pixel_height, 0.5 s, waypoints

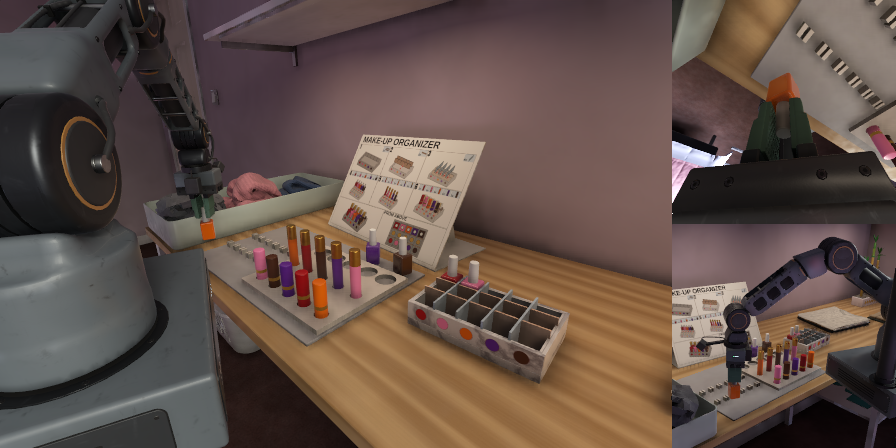R -340 236 818, 0 100 0, 100 0 1, 15. Base. Camera 358, -2 33 94, 100 5 0

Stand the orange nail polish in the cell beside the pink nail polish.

R219185192500500500485 B500500500
